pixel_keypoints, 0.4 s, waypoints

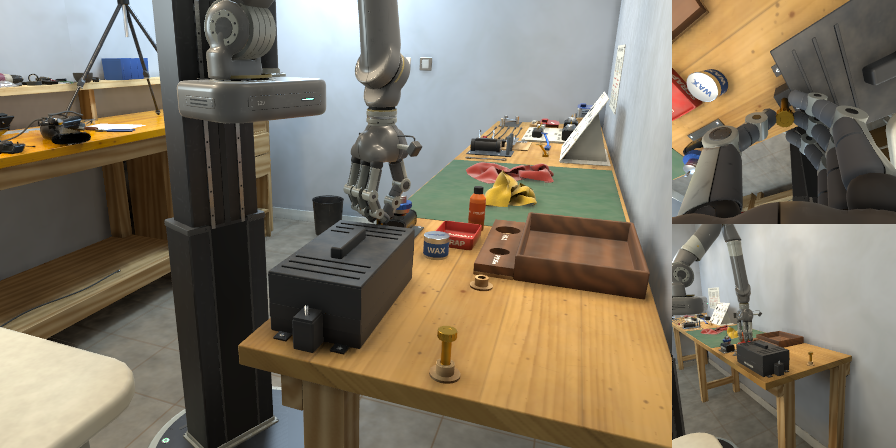R 91 -30 1105, 1 95 30, -82 18 -55, 20, tips 0 -21 176, 30 14 176, 0 22 179, -30 14 176. Base. Camera 440, 0 -95 -30

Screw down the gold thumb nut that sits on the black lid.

R544391500549474504535480496t500499500i500502500m500502500r500502500 B500500500
